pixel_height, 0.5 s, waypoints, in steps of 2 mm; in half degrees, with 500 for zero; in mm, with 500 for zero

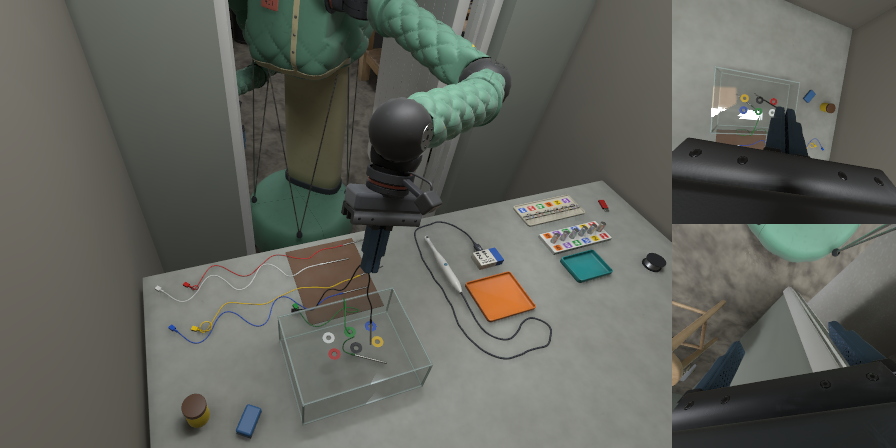R -343 1005 1344, 4 99 -16, 97 -8 -22, 110. L 87 528 421, -12 89 -43, -94 -24 -23, 2. Camera 1678, 5 72 69, 100 -6 0

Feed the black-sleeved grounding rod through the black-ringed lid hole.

R227144337500500500500 L371264575500500500503
